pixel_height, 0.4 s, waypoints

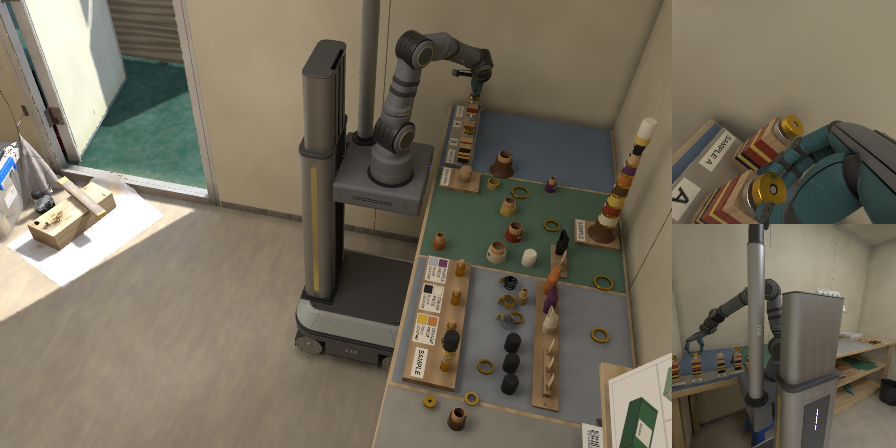R 487 1177 1833, 0 100 0, 38 0 92, 21, tips 11 21 104, 20 56 106, 5 55 105. Base. Camera 1318, 0 70 71, 100 -1 0

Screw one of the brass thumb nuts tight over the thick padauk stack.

R474094141500528500484t505530488i498483494m499486494 B500500500
